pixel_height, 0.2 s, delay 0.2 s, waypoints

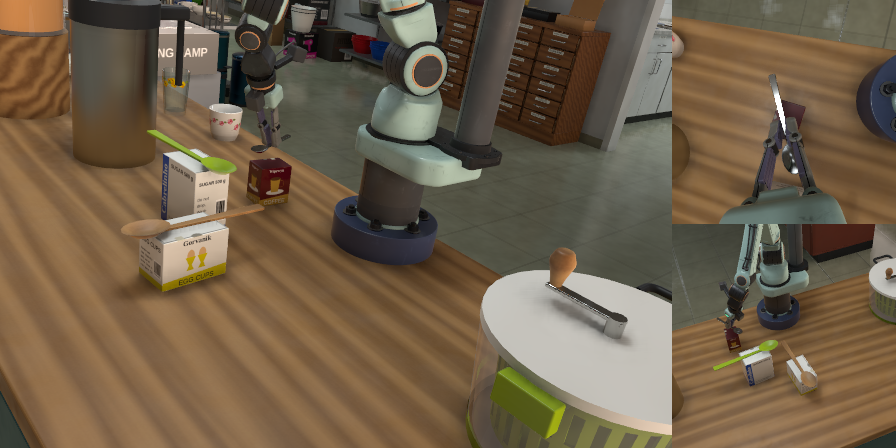R -62 344 1074, 18 90 40, 92 -1 -40, 5. Camera 464, 6 41 91, 99 -14 0

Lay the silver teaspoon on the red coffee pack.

R270152089500503500495
